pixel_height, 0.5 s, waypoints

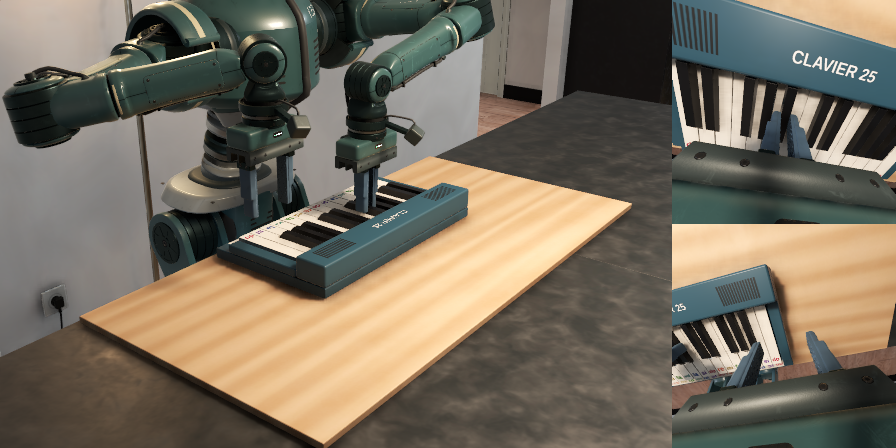R -102 444 1116, 0 100 0, -63 0 -78, 60. L 47 521 1302, -1 100 0, -63 -1 -78, 11. Base. Camera 587, 0 40 92, 100 1 0

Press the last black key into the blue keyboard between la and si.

R268200144500500500500 L365203065500500500515 B500500500
